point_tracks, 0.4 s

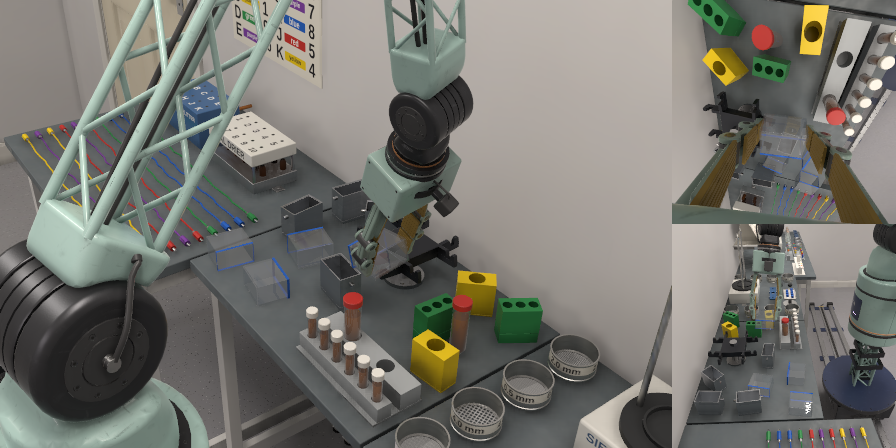R 84 44 1309, -13 59 80, -80 42 -43, 75. Camera 913, 1 -84 -54
0: (398.5, 206.3, 1.213)
1: (406.2, 237.4, 1.330)
2: (362.6, 261.8, 1.288)

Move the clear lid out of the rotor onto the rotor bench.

0: (358.9, 193.2, 1.230)
1: (383.4, 234.0, 1.330)
2: (345.9, 261.0, 1.292)
